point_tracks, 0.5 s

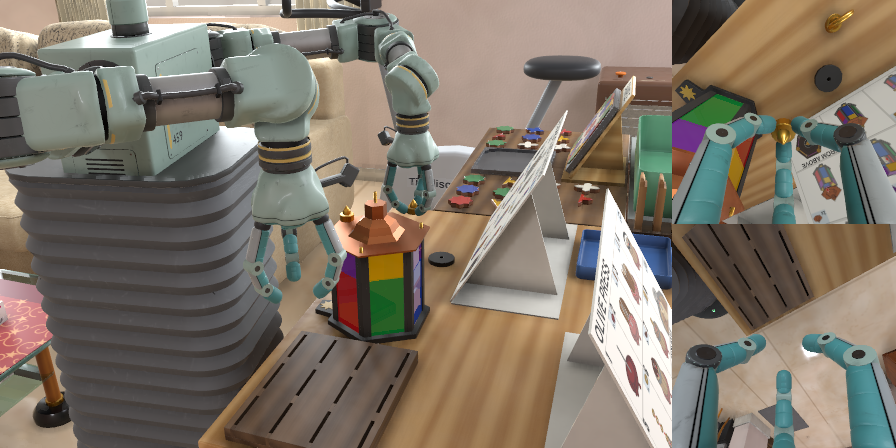R -48 71 831, 5 92 40, 15 39 -91, 44, tips 0 -30 147, 26 15 147, -26 15 147. L 148 -34 1305, 6 91 40, 47 -38 79, 19, tips 0 17 145, 16 -9 145, -15 -9 145. Base. Camera 1412, -6 -92 -40
0: (287.1, 188.7, 0.783)
1: (292.5, 269.7, 0.860)
2: (297.7, 294.4, 0.801)
3: (0.000, -0.030, 0.147)
4: (0.026, 0.015, 0.147)
5: (-0.026, 0.015, 0.147)
10: (411.8, 144.5, 1.257)
11: (416.6, 201.5, 1.321)
12: (408.8, 208.9, 1.290)
13: (0.000, 0.017, 0.145)
14: (0.016, -0.009, 0.145)
15: (-0.015, -0.009, 0.145)
base: (0.000, 0.000, 0.000)

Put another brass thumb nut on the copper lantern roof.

0: (286.8, 188.7, 0.783)
1: (292.4, 269.7, 0.860)
2: (297.5, 294.5, 0.801)
3: (0.000, -0.029, 0.147)
10: (418.7, 123.4, 1.116)
11: (416.4, 190.0, 1.174)
12: (422.1, 194.7, 1.153)
13: (0.000, -0.001, 0.136)
14: (-0.007, 0.003, 0.131)
15: (0.007, 0.004, 0.131)
